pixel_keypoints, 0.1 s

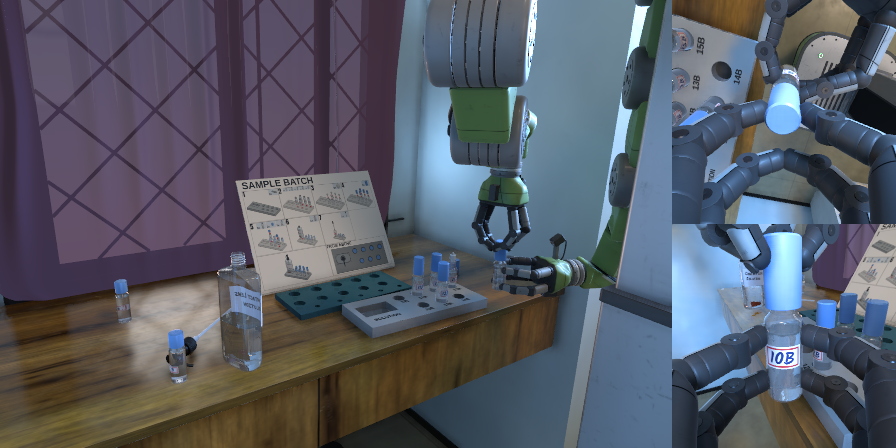R 362 113 994, -99 2 -15, -15 -25 96, 19, tips 19 -17 145, 18 18 145, -18 18 145, -18 -17 145. L 341 45 962, -1 97 25, 70 19 -69, 17, tips 18 16 145, 18 -17 146, -18 -5 141, -18 5 141. Base. Camera 1206, 1 -97 -25

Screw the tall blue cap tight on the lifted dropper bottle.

R714572500666578507661573493t500531481i500457472m500455469r500543471 L665446501669533498650527503t500501500i500499500m500499500r500501500 B500500500
